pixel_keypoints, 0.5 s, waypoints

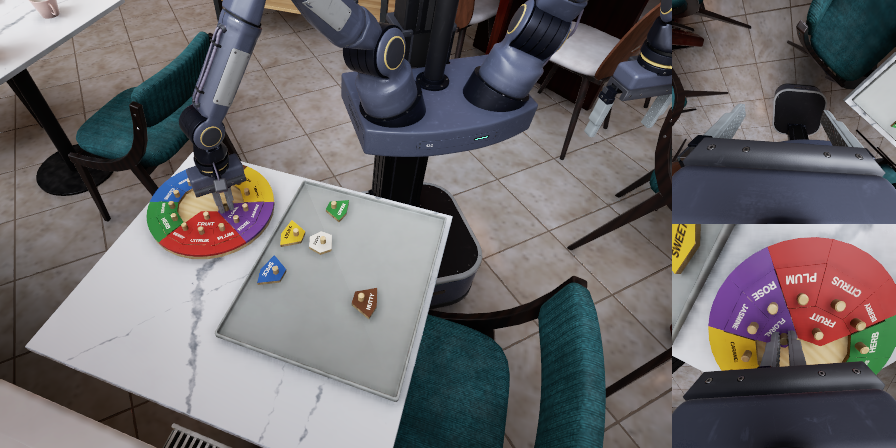R -254 -43 1005, 0 64 77, -89 35 -29, 11. L 527 -185 810, 0 64 77, -98 17 -14, 110. Base. Camera 1532, 0 -64 -77

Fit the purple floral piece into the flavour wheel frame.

R378413500399467502380475498 L818262500 B500500500
